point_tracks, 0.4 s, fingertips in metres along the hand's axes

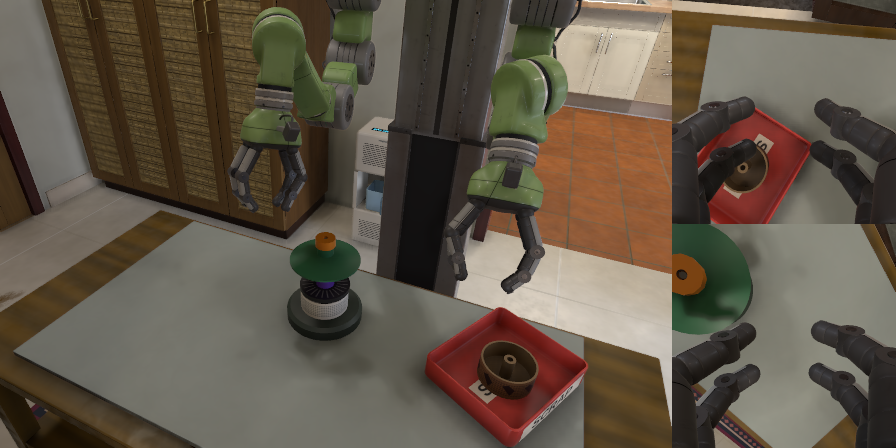R -116 -39 759, -12 96 25, -86 3 -52, 40, tips 18 -28 147, 18 28 147, -18 28 147, -18 -28 147. L 196 68 599, -23 97 -1, -93 -21 30, 43, tips 18 30 147, 18 -29 147, -18 -30 146, -18 29 146. Base. Camera 1467, 2 -84 -54
0: (270.8, 126.7, 0.729)
1: (281.5, 199.8, 0.775)
2: (247.9, 199.9, 0.744)
3 thumb: (0.018, -0.028, 0.147)
4 index: (0.018, 0.028, 0.147)
5 middle: (-0.018, 0.028, 0.147)
6 ring: (-0.018, -0.028, 0.147)
10: (504.6, 186.0, 0.600)
11: (459.9, 269.1, 0.609)
12: (509.3, 280.9, 0.590)
13 thumb: (0.018, 0.030, 0.147)
14 index: (0.018, -0.029, 0.147)
15 middle: (-0.018, -0.030, 0.146)
16 ring: (-0.018, 0.029, 0.146)
base: (0.000, 0.000, 0.000)

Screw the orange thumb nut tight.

0: (262.9, 124.3, 0.736)
1: (271.7, 198.1, 0.775)
2: (237.2, 196.2, 0.745)
10: (504.5, 186.1, 0.600)
11: (459.7, 269.1, 0.608)
12: (509.5, 281.1, 0.590)
13 thumb: (0.019, 0.030, 0.146)
14 index: (0.018, -0.030, 0.147)
16 ring: (-0.018, 0.030, 0.146)
